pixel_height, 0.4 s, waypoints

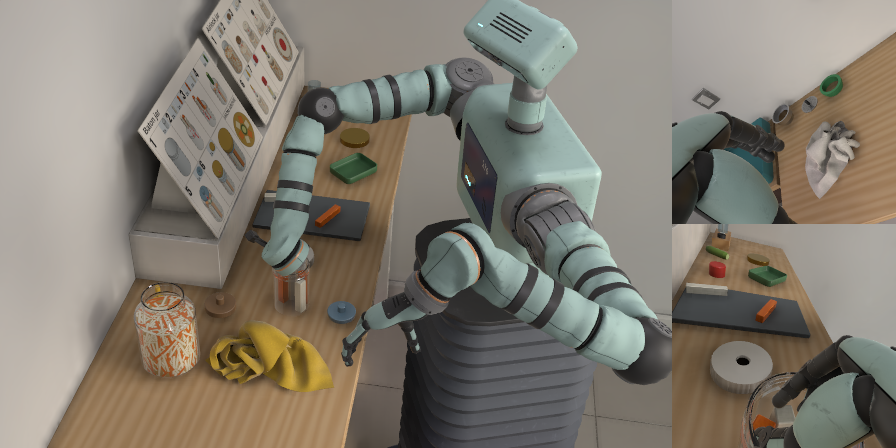R -90 1272 1492, -37 88 32, 65 -1 76, 11, tips 12 23 105, 13 56 105, 5 37 61. L 82 950 924, 0 100 0, 98 0 18, 81, tips 13 10 103, 18 -89 104, 3 -90 105. Base. Camera 1383, 1 61 79, 100 -2 0

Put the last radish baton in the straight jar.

R286244169t500501500i500499500m500500500 L381350434 B500500500
